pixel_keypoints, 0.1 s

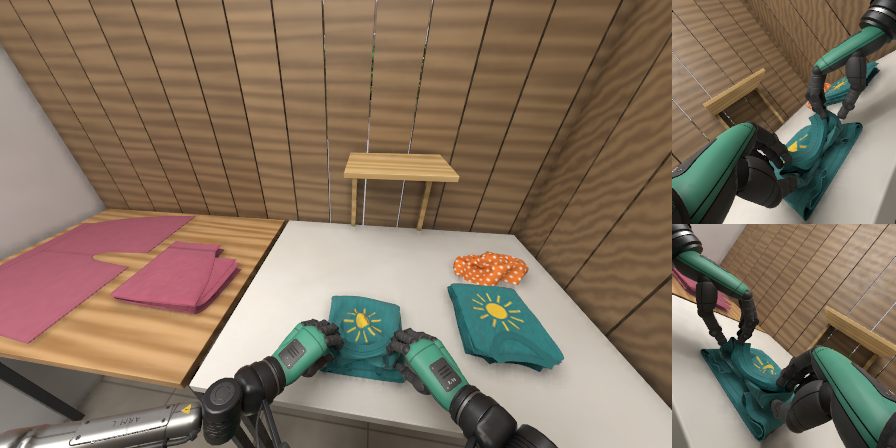R 126 278 461, -27 40 88, -37 -88 29, 18, tips 15 32 124, 21 63 125, 3 66 126, -13 66 122, -29 67 110. L -9 271 478, 42 45 79, -56 81 -16, 17, tips 15 -32 124, 21 -64 125, 4 -64 126, -13 -63 122, -29 -66 110. Base. Camera 1343, -1 -84 -54

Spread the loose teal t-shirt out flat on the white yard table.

R598718491565724486555686495t500494500i500504500m501502499r500502500l501503499 L464692490487709488501677494t500506500i500496500m500497499r500495500l501496499 B500500500
